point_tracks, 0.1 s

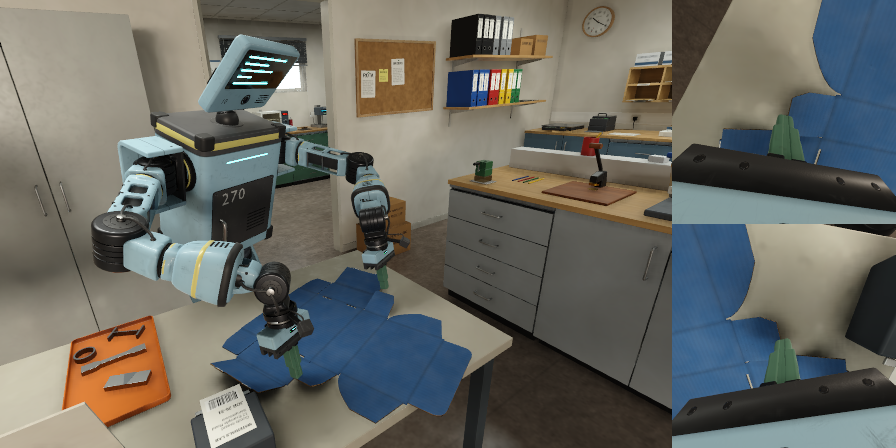R -86 315 751, 19 95 25, -57 31 -76, 0. L 147 184 1064, 20 95 25, -57 32 -76, 0. Base. Camera 607, -5 -93 -35
0: (282.1, 320.6, 0.721)
1: (297.7, 367.0, 0.758)
2: (291.6, 372.9, 0.743)
10: (376.5, 246.7, 1.034)
11: (381.6, 284.9, 1.056)
12: (384.7, 282.0, 1.071)
base: (0.000, 0.000, 0.000)

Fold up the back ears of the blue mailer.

0: (276.5, 336.3, 0.716)
1: (293.9, 380.7, 0.756)
2: (287.8, 387.1, 0.741)
10: (379.6, 252.2, 1.058)
11: (383.9, 290.0, 1.077)
12: (386.8, 287.3, 1.092)
